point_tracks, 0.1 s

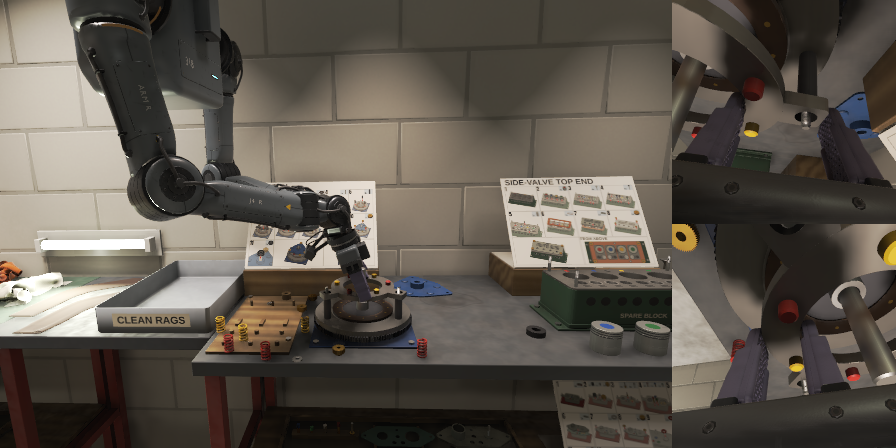R 67 163 872, 37 92 15, 1 -17 99, 32. L 71 132 1014, 53 83 14, 4 -19 98, 66. Base. Camera 419, -2 -98 -18
0: (344.6, 245.6, 0.853)
1: (363.7, 295.2, 0.846)
2: (362.3, 287.6, 0.897)
10: (337.8, 234.8, 0.997)
11: (360.3, 266.0, 1.056)
12: (361.3, 275.8, 0.972)
base: (0.000, 0.000, 0.000)

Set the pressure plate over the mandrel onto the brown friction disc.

0: (345.0, 244.5, 0.857)
1: (363.6, 293.4, 0.854)
2: (363.0, 287.3, 0.894)
10: (337.3, 235.5, 0.996)
11: (359.9, 267.7, 1.048)
12: (360.6, 276.0, 0.974)
base: (0.000, 0.000, -0.001)
